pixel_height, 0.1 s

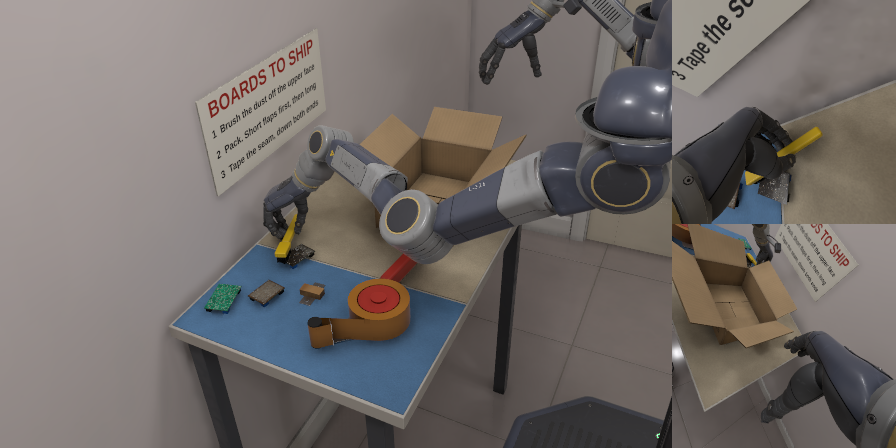R 351 572 1376, 0 100 0, -100 0 -8, 96, tips 15 -12 123, 21 106 124, 4 106 125, -13 107 122, -28 104 102. L -166 754 1095, 0 100 -1, 97 0 -24, 11, tips 16 -32 124, 21 -58 126, 4 -58 125, -12 -57 121, -28 -55 109. Base. Camera 788, -5 57 82, 100 9 0

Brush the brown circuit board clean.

R511074216 L299220035500500500489t500485495i499509497m500503499r500503499l500500500 B500500500
